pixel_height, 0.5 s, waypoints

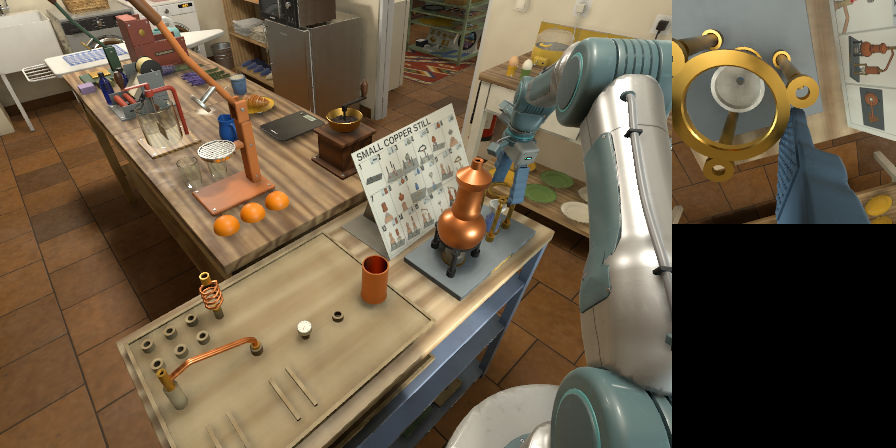R 419 581 829, -3 99 13, -18 -13 98, 73. Base. Camera 738, -2 66 75, 100 3 0

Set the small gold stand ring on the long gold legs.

R496186141500500500490 B500500500
